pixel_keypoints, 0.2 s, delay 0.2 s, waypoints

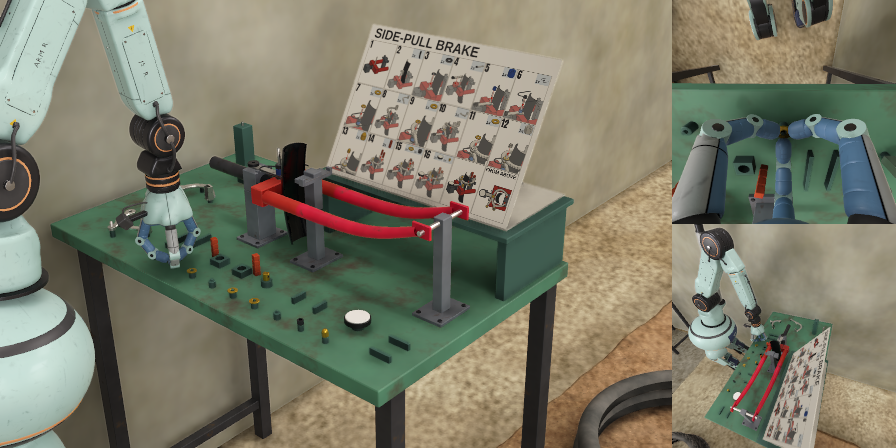R -297 69 1759, 3 90 43, -29 -41 87, 12, tips 0 -14 132, 12 7 132, -12 7 133. Base. Camera 826, -3 -90 -43

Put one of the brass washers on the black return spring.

R332447499340541501339534496t500504497i494496496m507496495 B500500500
